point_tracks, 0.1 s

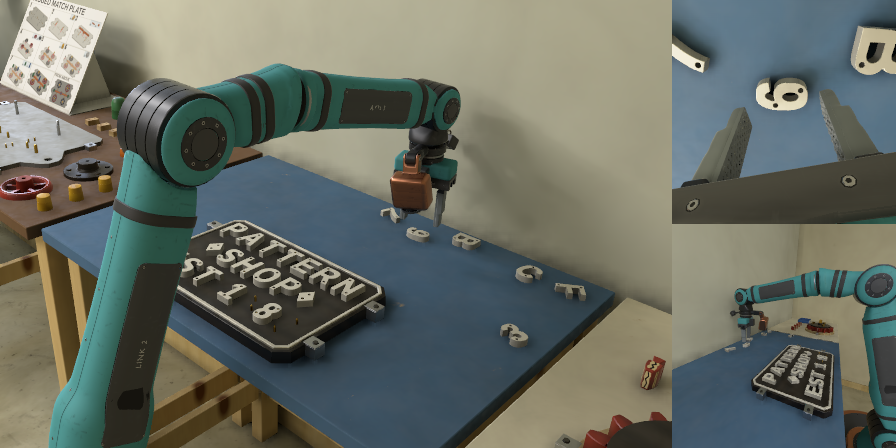R 165 -16 1403, -4 89 44, 90 22 -37, 58. Camera 652, 4 -89 -44
0: (425.6, 157.4, 1.350)
1: (401.1, 210.6, 1.418)
2: (438.7, 219.3, 1.389)

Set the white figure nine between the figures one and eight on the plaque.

0: (425.2, 159.2, 1.352)
1: (400.7, 212.2, 1.420)
2: (438.3, 221.0, 1.391)
